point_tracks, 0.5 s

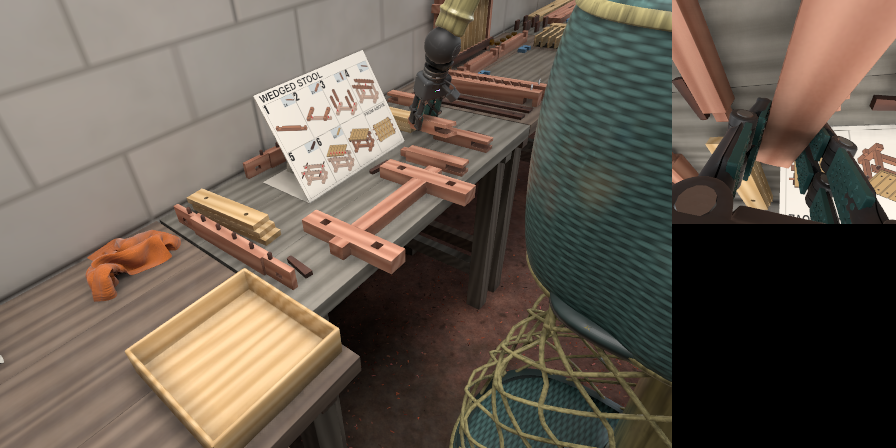R 249 -301 1279, -5 59 81, -91 31 -28, 36. Base. Camera 1438, -10 -80 -59
0: (431.4, 82.2, 1.182)
1: (430.4, 115.1, 1.287)
2: (413.7, 119.9, 1.271)
base: (0.000, 0.000, 0.000)

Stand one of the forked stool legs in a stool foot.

0: (417.4, 73.2, 1.180)
1: (419.0, 112.4, 1.266)
2: (411.8, 113.3, 1.266)
